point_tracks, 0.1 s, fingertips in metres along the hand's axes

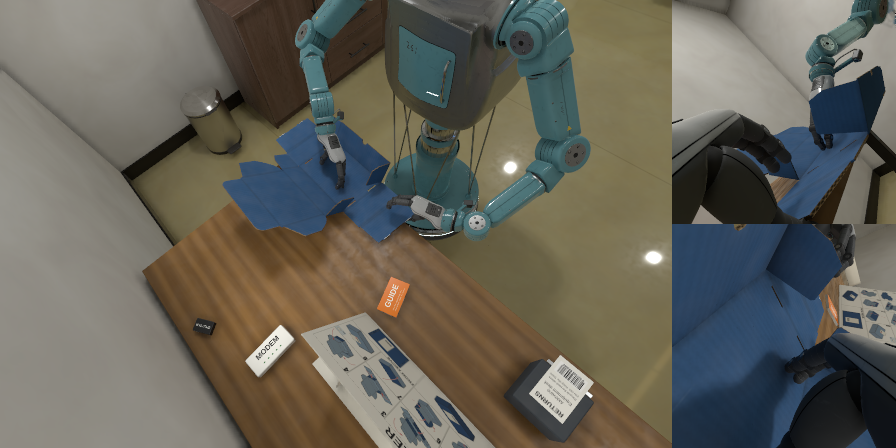R -16 -167 1170, -21 65 73, 52 70 -48, 96, tips 16 -15 121, 21 108 123, 4 106 125. L 193 -40 1050, -56 11 82, 73 53 43, 63, tips 15 -8 124, 22 -85 126, 4 -86 126. Base. Camera 960, -14 -46 -88
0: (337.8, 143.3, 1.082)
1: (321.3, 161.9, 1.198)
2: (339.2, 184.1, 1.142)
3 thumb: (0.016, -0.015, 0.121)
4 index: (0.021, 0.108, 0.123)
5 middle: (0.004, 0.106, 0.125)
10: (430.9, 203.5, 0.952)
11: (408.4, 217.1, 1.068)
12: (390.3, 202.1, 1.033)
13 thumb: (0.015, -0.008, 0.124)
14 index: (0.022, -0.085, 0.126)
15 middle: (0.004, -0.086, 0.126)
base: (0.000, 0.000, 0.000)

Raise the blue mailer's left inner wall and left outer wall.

0: (337.5, 144.7, 1.091)
1: (322.2, 164.4, 1.205)
2: (339.5, 184.9, 1.149)
3 thumb: (0.020, -0.006, 0.123)
4 index: (0.022, 0.112, 0.121)
5 middle: (0.004, 0.106, 0.126)
10: (429.8, 196.6, 0.929)
11: (407.0, 211.2, 1.045)
12: (388.4, 195.8, 1.010)
13 thumb: (0.015, -0.009, 0.124)
